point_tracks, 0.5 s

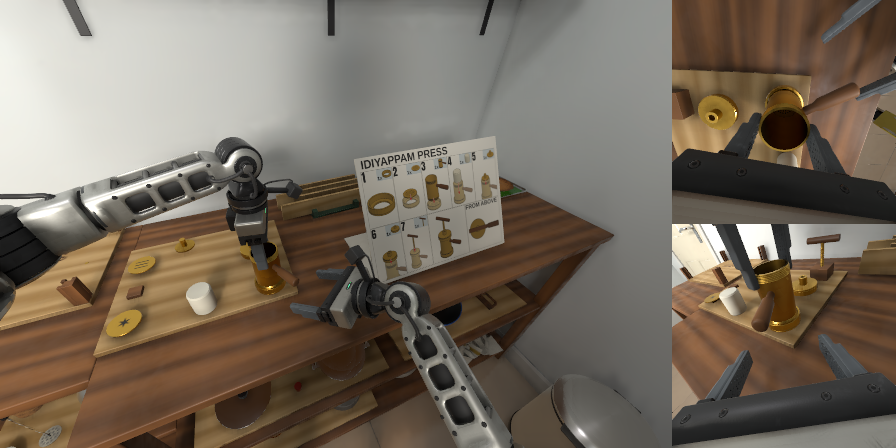R -54 140 523, -81 7 58, 46 -54 71, 88. L -156 61 531, 1 79 61, 19 60 -78, 59. Base. Camera 482, 0 -80 -61
0: (358.8, 295.2, 0.454)
1: (294.6, 309.3, 0.485)
2: (322.3, 272.0, 0.561)
10: (249.7, 204.6, 0.458)
11: (261.3, 265.0, 0.501)
12: (262.5, 239.4, 0.562)
base: (0.000, 0.000, 0.000)

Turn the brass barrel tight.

0: (358.8, 295.1, 0.454)
1: (294.6, 309.2, 0.485)
2: (322.2, 271.9, 0.562)
10: (251.3, 207.3, 0.461)
11: (247.6, 261.2, 0.517)
12: (276.9, 246.6, 0.552)
